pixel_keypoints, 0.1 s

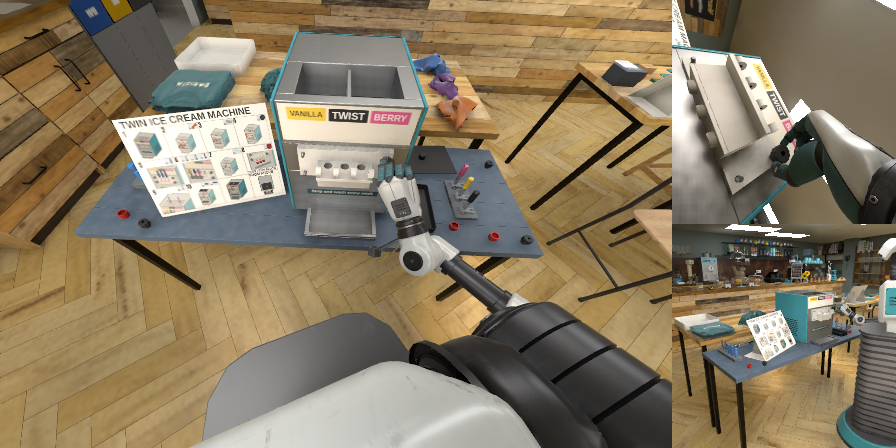R 126 -137 540, 6 -83 56, -55 -49 -68, 15, tips 15 26 124, 15 67 126, 6 44 66, -10 42 59, -21 40 54. Base. Head -20 52. Camera 1364, 3 -55 -83

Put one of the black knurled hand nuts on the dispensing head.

R555469505553415495549407514t500506499i501495499m500500500r500500500l500500500 B500500500
